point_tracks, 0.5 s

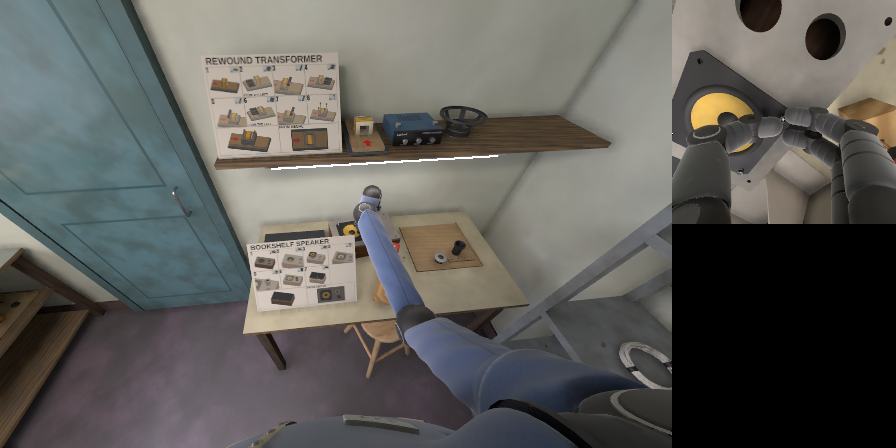R 144 65 1147, 0 69 72, 72 50 -48, 1, tips 0 -13 159, 15 10 160, -15 9 160. Base. Head -5 45. Camera 1752, 0 -70 -71
0: (367.4, 218.9, 1.061)
1: (363.2, 235.3, 1.152)
2: (366.5, 237.6, 1.142)
3: (0.000, -0.013, 0.159)
4: (0.015, 0.010, 0.160)
5: (-0.015, 0.009, 0.160)
base: (0.000, 0.000, 0.000)
head: (-0.095, 0.789)

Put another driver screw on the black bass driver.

0: (367.5, 218.9, 1.061)
1: (362.3, 234.7, 1.155)
2: (367.5, 238.3, 1.139)
3: (0.000, -0.018, 0.159)
4: (0.015, 0.016, 0.160)
5: (-0.015, 0.016, 0.160)
